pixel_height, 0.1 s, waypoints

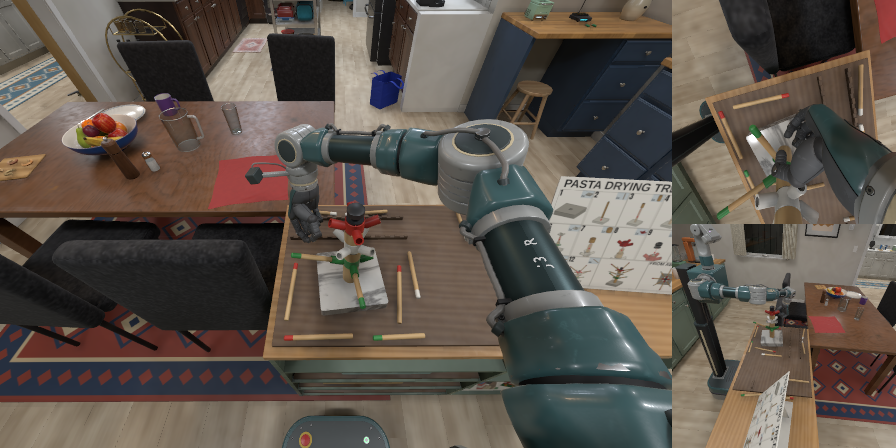R -53 490 351, 41 62 -67, -44 78 45, 11, tips 18 29 107, 18 65 107, 6 44 74, -10 41 66, -21 39 59. Base. Head 0 50. Camera 665, 0 77 64, 100 0 0

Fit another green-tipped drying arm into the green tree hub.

R312242174500500500513t500487513i497516515m500500499r500501499l500501500 B499500500 E499500
